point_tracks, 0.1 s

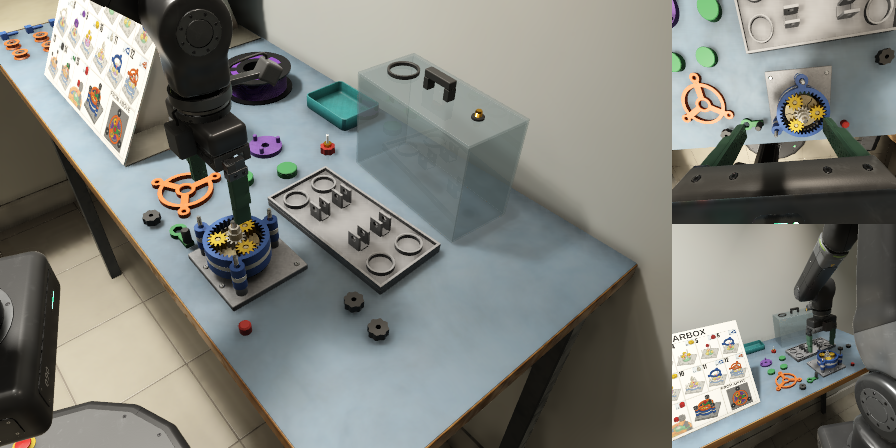R -150 -42 711, 0 73 68, 62 53 -57, 100. Base. Camera 567, -1 -73 -68
0: (202.7, 108.8, 0.629)
1: (195.9, 167.9, 0.745)
2: (242.9, 214.4, 0.677)
base: (0.000, 0.000, 0.000)

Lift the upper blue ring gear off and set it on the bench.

0: (212.9, 121.4, 0.617)
1: (204.7, 180.3, 0.733)
2: (253.5, 228.2, 0.664)
